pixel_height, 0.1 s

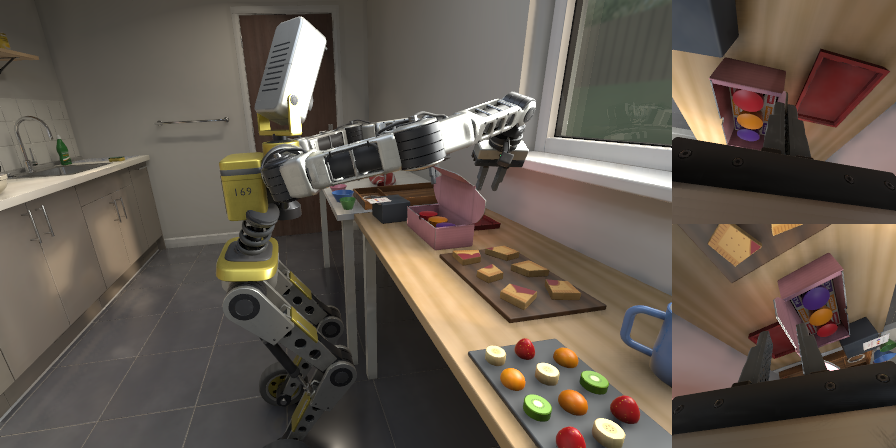R 388 207 855, -3 90 43, -99 -7 9, 29. L 346 258 1179, 4 94 -34, 99 1 13, 2. Base. Camera 405, -2 33 95, 100 5 0

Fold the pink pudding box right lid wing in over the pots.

R488185197491475493500 L434180146500500500498 B500500500
